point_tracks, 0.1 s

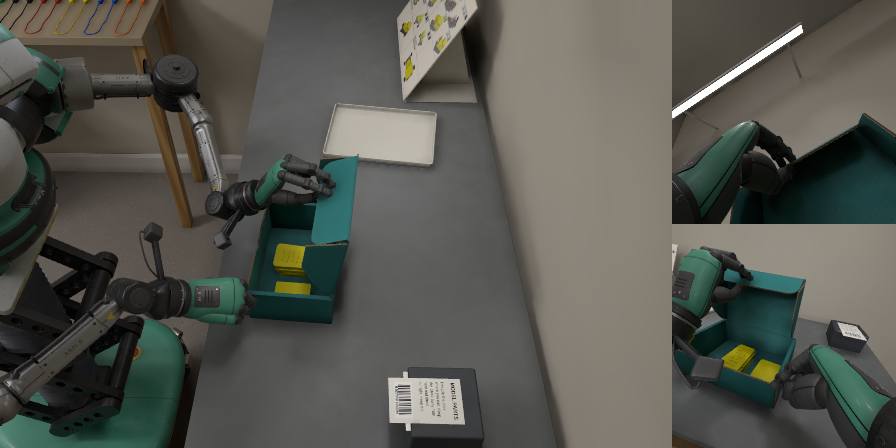R -168 127 1096, 20 21 96, 98 -6 -19, 0, tips 15 60 116, 26 47 125, 4 42 120, -10 42 58, -22 41 53. L -18 -58 1096, 98 18 -8, -7 68 73, 1, tips 16 -38 124, 25 -52 126, 5 -55 126, -10 -43 56, -22 -41 51. Base. Camera 973, -1 -68 -73
0: (214.3, 287.1, 0.981)
1: (235.0, 294.8, 1.098)
2: (245.7, 294.3, 1.094)
3: (0.015, 0.060, 0.116)
4: (0.026, 0.047, 0.125)
5: (0.004, 0.042, 0.120)
6: (-0.010, 0.042, 0.058)
7: (-0.022, 0.041, 0.053)
10: (259.0, 178.3, 1.105)
11: (324.4, 194.2, 1.103)
12: (325.1, 185.8, 1.088)
13: (0.016, -0.038, 0.124)
14: (0.025, -0.052, 0.126)
15: (0.005, -0.055, 0.126)
16: (-0.010, -0.043, 0.056)
17: (-0.022, -0.041, 0.051)
base: (0.000, 0.000, 0.000)

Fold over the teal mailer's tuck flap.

0: (216.6, 289.2, 0.987)
1: (236.0, 297.2, 1.104)
2: (246.8, 296.8, 1.100)
3: (0.017, 0.067, 0.112)
4: (0.022, 0.038, 0.120)
5: (0.004, 0.041, 0.119)
6: (-0.010, 0.043, 0.056)
7: (-0.022, 0.042, 0.051)
10: (261.0, 180.3, 1.109)
11: (325.7, 198.1, 1.112)
12: (326.9, 190.2, 1.097)
13: (0.017, -0.057, 0.115)
14: (0.021, -0.041, 0.121)
15: (0.005, -0.042, 0.120)
17: (-0.021, -0.041, 0.051)
